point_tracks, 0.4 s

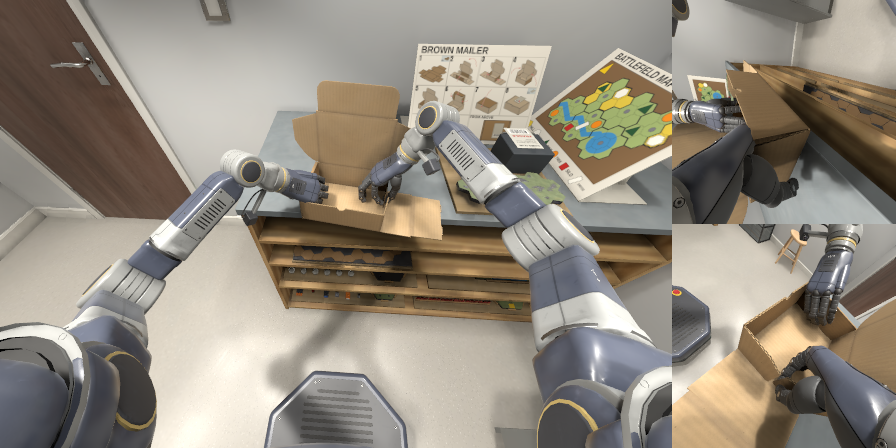R 143 -68 681, 20 62 76, -98 10 18, 24, tips 18 48 122, 20 62 125, 5 112 122, -13 110 120, -29 109 100. L -79 -85 696, 2 -10 99, -96 -29 -1, 35, tips 15 -23 124, 21 -73 125, 4 -71 125, -12 -72 121, -27 -74 109. Base. Head 3 51. Camera 1366, 0 -62 -78
0: (384.0, 164.4, 0.589)
1: (394.0, 197.7, 0.677)
2: (378.0, 199.5, 0.685)
3: (0.018, 0.048, 0.122)
4: (0.020, 0.062, 0.125)
5: (0.005, 0.112, 0.122)
6: (-0.013, 0.110, 0.120)
7: (-0.029, 0.109, 0.100)
10: (300.6, 192.4, 0.577)
11: (298.2, 190.7, 0.696)
12: (316.4, 196.3, 0.697)
13: (0.015, -0.023, 0.124)
14: (0.021, -0.073, 0.125)
15: (0.004, -0.071, 0.125)
16: (-0.012, -0.072, 0.121)
17: (-0.027, -0.074, 0.109)
base: (0.000, 0.000, 0.000)
head: (0.060, 0.898)

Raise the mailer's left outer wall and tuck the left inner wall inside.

0: (384.1, 163.4, 0.589)
1: (394.5, 196.9, 0.676)
2: (377.7, 198.7, 0.684)
3: (0.017, 0.046, 0.121)
4: (0.020, 0.064, 0.125)
5: (0.005, 0.114, 0.121)
6: (-0.013, 0.112, 0.119)
7: (-0.029, 0.110, 0.098)
10: (301.1, 193.9, 0.582)
11: (290.8, 189.2, 0.701)
12: (324.9, 199.7, 0.701)
13: (0.015, 0.004, 0.124)
14: (0.021, -0.107, 0.123)
15: (0.004, -0.097, 0.126)
16: (-0.012, -0.093, 0.122)
17: (-0.027, -0.095, 0.107)
